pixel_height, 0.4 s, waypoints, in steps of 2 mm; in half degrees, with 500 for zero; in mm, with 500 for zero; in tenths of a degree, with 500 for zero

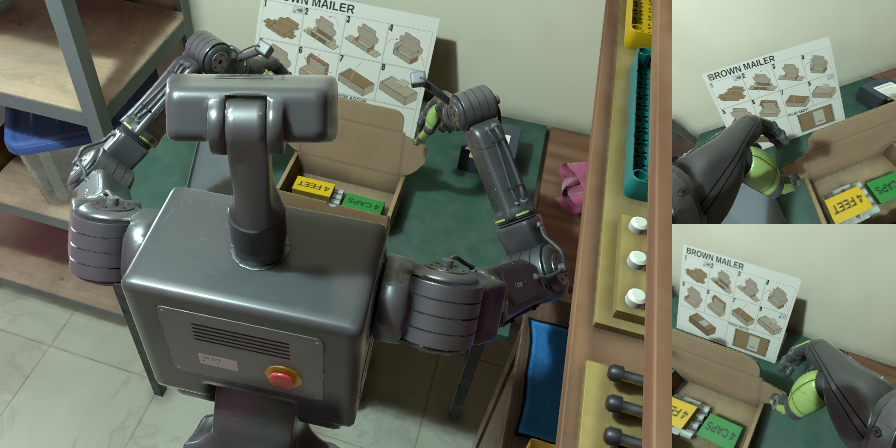R 188 862 1015, -39 91 17, 33 -3 94, 34, tips 15 22 124, 23 71 125, 7 71 126, -10 40 66, -22 39 59. L -92 862 1102, 41 91 -9, -29 4 -96, 46, tips 15 -16 125, 24 -77 126, 7 -78 126, -10 -40 66, -21 -39 59. Base. Camera 1889, 1 75 66, 100 -2 0

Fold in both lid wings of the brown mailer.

R421131513t500499500r500501499l501500499 L283101513500500501501t500500500m500501500r500500500l500500500 B500500500
